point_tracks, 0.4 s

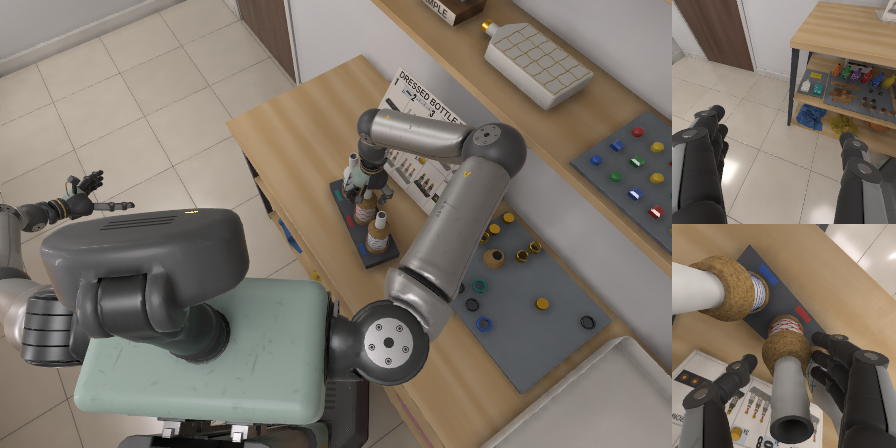R 91 -78 1133, 1 45 89, -95 -27 15, 62, tips 0 -40 145, 23 39 147, 0 40 147, -23 39 147. L -700 -100 1246, 50 -36 78, 78 58 -23, 126, tips 0 76 145, 23 -74 146, 0 -73 147, -23 -74 147. Base. Camera 1155, -3 -43 -90
0: (369.9, 171.9, 1.026)
1: (380.9, 199.5, 1.127)
2: (353.2, 192.0, 1.139)
3: (0.000, -0.040, 0.145)
4: (0.023, 0.039, 0.147)
5: (0.000, 0.040, 0.147)
6: (-0.023, 0.039, 0.147)
10: (73.0, 203.5, 1.152)
11: (127.3, 204.3, 1.229)
12: (97.1, 178.2, 1.264)
13: (0.000, 0.076, 0.145)
14: (0.023, -0.074, 0.146)
15: (0.000, -0.073, 0.147)
16: (-0.023, -0.074, 0.147)
base: (0.000, 0.000, 0.000)

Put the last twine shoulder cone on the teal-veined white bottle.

0: (370.9, 158.4, 0.973)
1: (382.3, 188.7, 1.074)
2: (353.2, 181.0, 1.086)
3: (0.000, -0.041, 0.145)
4: (0.023, 0.040, 0.147)
6: (-0.023, 0.040, 0.147)
10: (73.1, 203.5, 1.153)
11: (127.4, 204.3, 1.230)
12: (97.2, 178.2, 1.264)
13: (0.000, 0.075, 0.145)
14: (0.023, -0.074, 0.147)
